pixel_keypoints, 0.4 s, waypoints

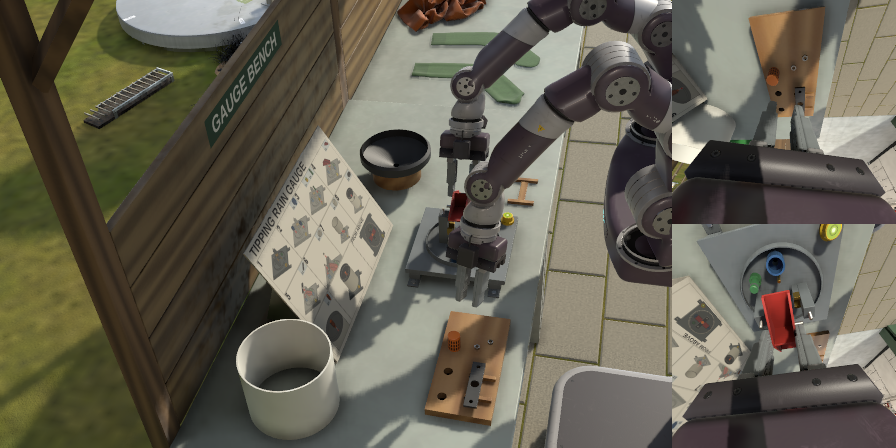R 263 -69 1781, -1 95 31, 95 11 -29, 33. L 245 131 1556, -6 90 43, 83 28 -49, 22. Base. Camera 1274, -11 -76 -64

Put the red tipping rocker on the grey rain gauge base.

R627365500614448499634451501 L641607496648698494628694487
